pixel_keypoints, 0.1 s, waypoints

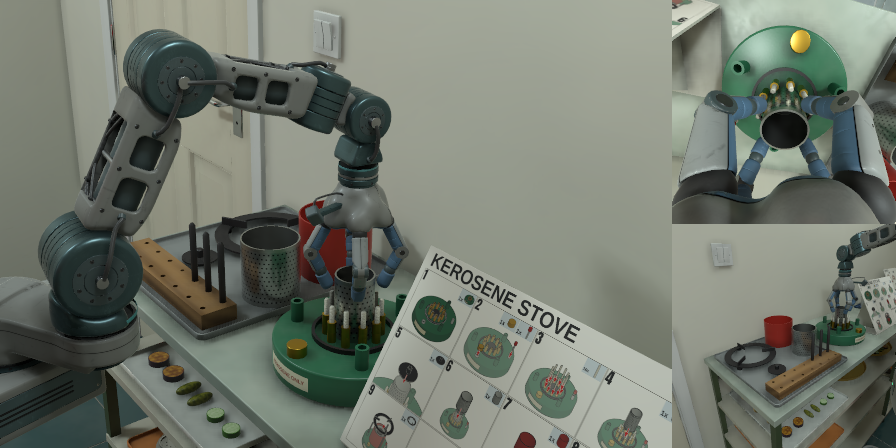R 30 83 1311, -1 92 40, -7 -40 91, 68, tips 0 -43 157, 43 0 158, 0 44 157, -43 0 158. Camera 752, 2 -92 -40

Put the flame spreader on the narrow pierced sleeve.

R520471500521600497516558503t500495500i505500500m500504500r494500500
